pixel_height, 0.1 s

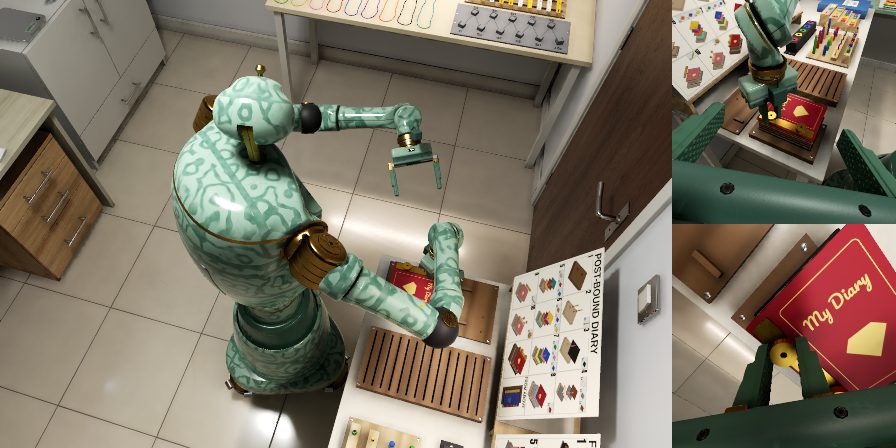R 267 1434 690, -1 100 0, -75 -1 -66, 24. L 211 1247 863, 14 40 -90, -98 19 -7, 110. Base. Camera 1521, -1 86 51, 100 2 0

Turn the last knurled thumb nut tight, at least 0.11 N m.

R433271086500500500477 L417187273500500500500 B500500500
